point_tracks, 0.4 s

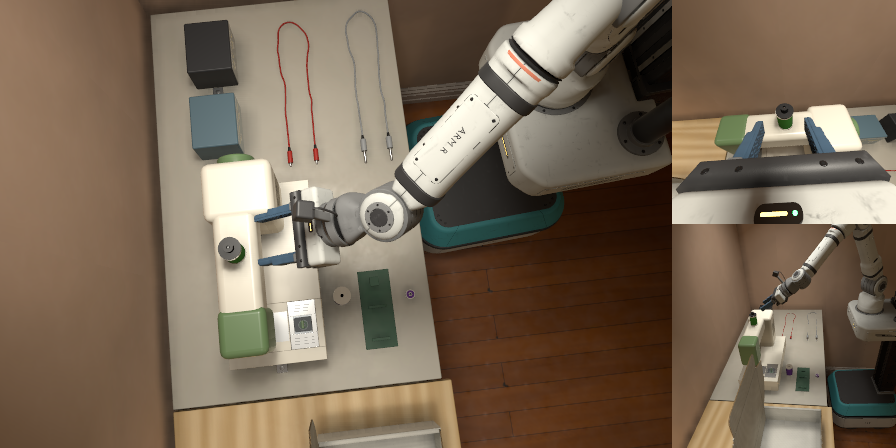R -108 24 839, -81 19 55, -11 -98 17, 57. Camera 1968, 0 -18 -98
0: (327.3, 224.2, 0.773)
1: (267.2, 263.4, 0.832)
2: (262.5, 214.3, 0.845)

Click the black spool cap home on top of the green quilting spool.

0: (352.8, 219.8, 0.759)
1: (290.0, 260.8, 0.818)
2: (284.8, 209.3, 0.831)
